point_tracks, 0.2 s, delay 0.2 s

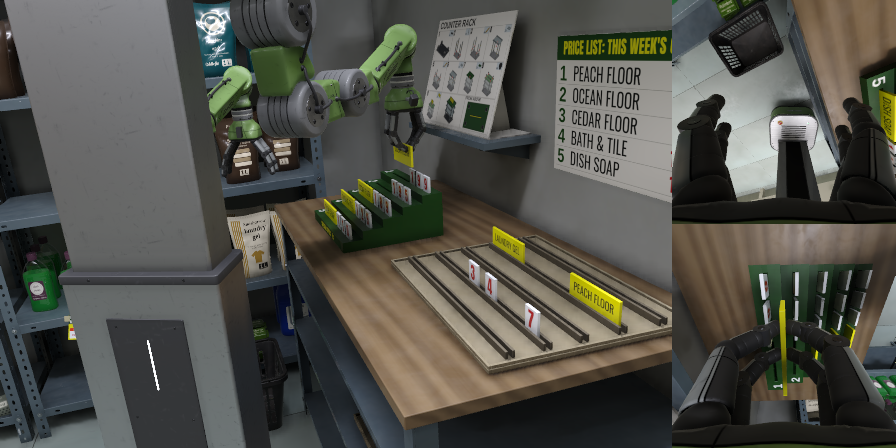R 180 -202 1444, 9 95 30, -97 16 -20, 0, tips 19 -9 146, 18 7 146, -18 7 146, -18 -9 146. L -255 -160 1652, 9 95 31, 98 -2 -22, 126, tips 18 74 147, 18 -74 147, -18 -74 147, -18 74 147. Base. Camera 503, -9 -95 -31
0: (402.1, 97.9, 1.407)
1: (408.4, 144.5, 1.446)
2: (401.1, 145.5, 1.442)
3: (0.019, -0.009, 0.146)
4: (0.018, 0.007, 0.146)
5: (-0.018, 0.007, 0.146)
6: (-0.018, -0.009, 0.146)
10: (243.4, 128.6, 1.615)
11: (272.5, 168.0, 1.637)
12: (226.0, 170.1, 1.668)
13: (0.018, 0.074, 0.147)
14: (0.018, -0.074, 0.147)
15: (-0.018, -0.074, 0.147)
16: (-0.018, 0.074, 0.147)
base: (0.000, 0.000, 0.000)

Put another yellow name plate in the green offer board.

0: (384.5, 105.1, 1.486)
1: (390.9, 149.0, 1.525)
2: (383.8, 150.0, 1.521)
3: (0.019, 0.007, 0.138)
4: (0.018, -0.016, 0.133)
5: (-0.018, -0.016, 0.133)
6: (-0.018, 0.015, 0.133)
10: (243.3, 128.7, 1.616)
11: (272.5, 168.1, 1.637)
12: (226.0, 170.2, 1.668)
